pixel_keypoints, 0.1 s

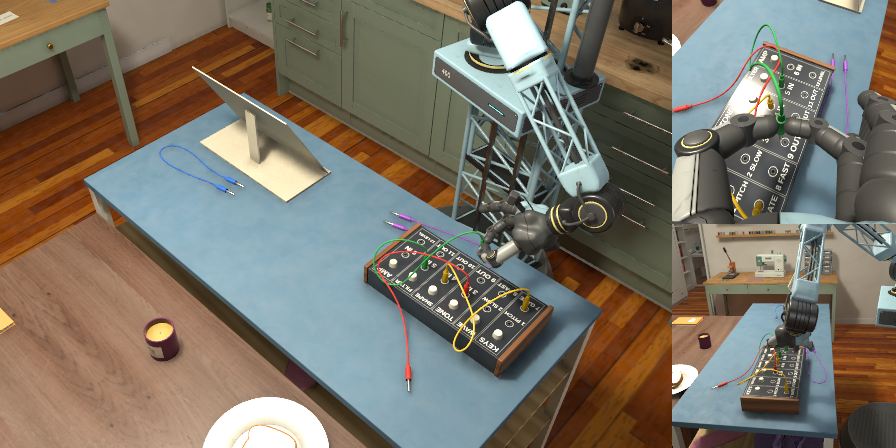R 327 45 1569, -67 28 69, 39 -65 65, 5, tips 0 -18 158, 30 94 176, 0 10 160, -30 93 177. Base. Camera 1325, 0 -71 -70

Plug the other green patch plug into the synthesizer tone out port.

R695520524646545519647535516t500507496i500499501m500488493r500499500 B500500500
